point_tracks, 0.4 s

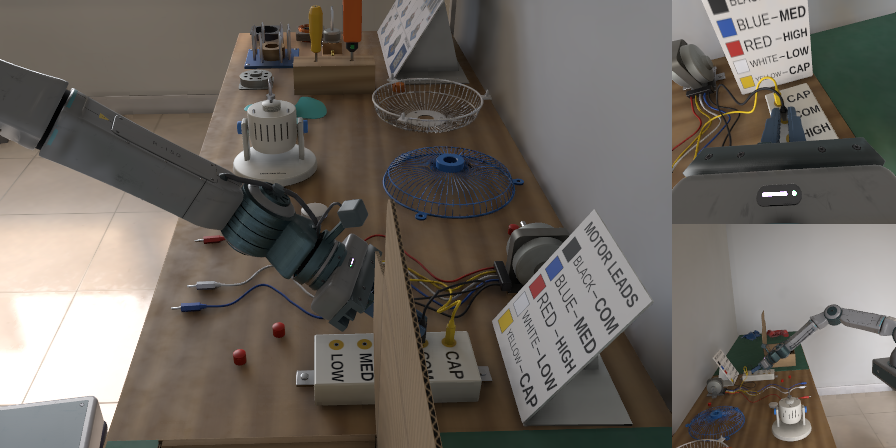R 92 120 787, 82 56 13, -23 53 -82, 10. Camera 589, -1 -84 -54
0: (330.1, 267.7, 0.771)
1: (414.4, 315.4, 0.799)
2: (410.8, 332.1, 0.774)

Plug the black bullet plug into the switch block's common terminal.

0: (331.8, 273.2, 0.775)
1: (413.6, 324.5, 0.800)
2: (411.2, 335.7, 0.784)
